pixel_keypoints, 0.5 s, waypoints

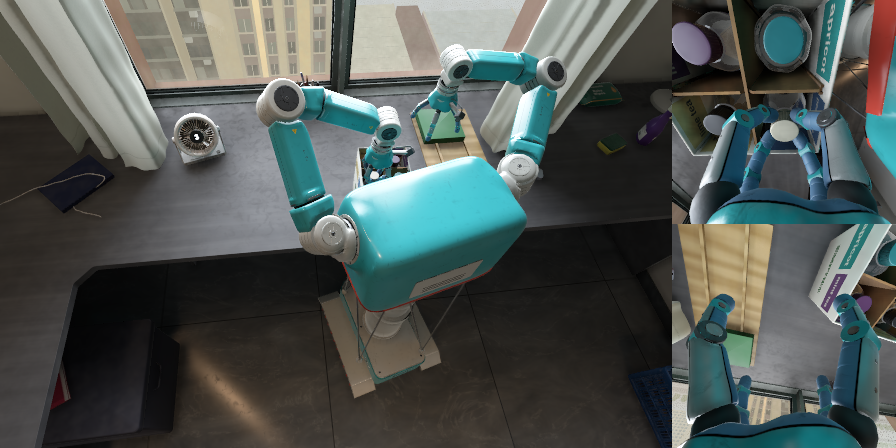R 310 -318 1182, -3 50 87, -91 -36 18, 126, tips 0 -71 123, 71 0 123, 0 71 123, -71 0 123. L 121 -150 1172, -6 52 85, 74 59 -31, 26, tips 0 18 123, 18 0 123, 0 -21 124, -22 0 123. Base. Camera 1930, 4 -50 -87

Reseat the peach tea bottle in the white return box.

R608301500i501500499m500500500r500500500 L543392511540434512533426508t500496498i496499498m497508496r508500497 B500500500
